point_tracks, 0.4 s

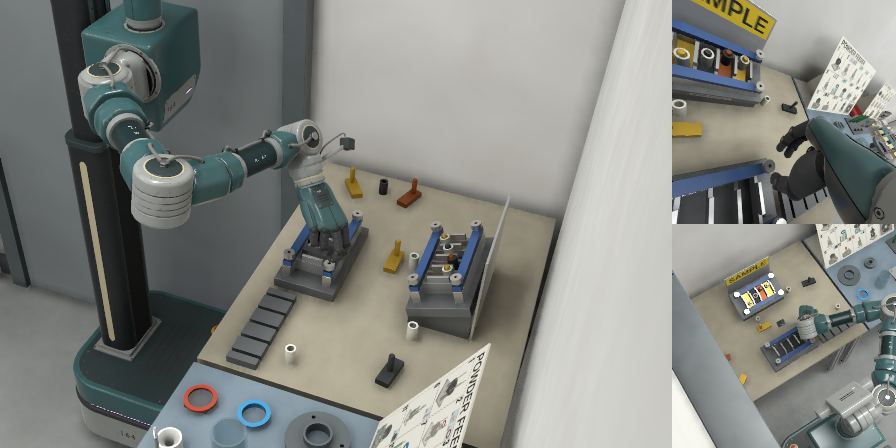R -13 48 1626, -5 78 62, 53 55 -65, 30, tips 15 24 124, 24 70 126, 6 68 125, -10 40 66, -21 39 59. Base. Camera 1170, 5 -78 -63
0: (331.1, 198.4, 1.551)
1: (321.7, 240.2, 1.642)
2: (335.1, 254.7, 1.610)
3: (0.015, 0.024, 0.124)
4: (0.024, 0.070, 0.126)
5: (0.006, 0.068, 0.125)
6: (-0.010, 0.040, 0.066)
7: (-0.021, 0.039, 0.059)
base: (0.000, 0.000, 0.000)

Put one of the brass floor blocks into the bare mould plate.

0: (331.0, 198.5, 1.552)
1: (316.5, 234.5, 1.656)
2: (340.6, 260.8, 1.597)
3: (0.015, -0.012, 0.123)
4: (0.016, 0.106, 0.124)
5: (0.006, 0.045, 0.078)
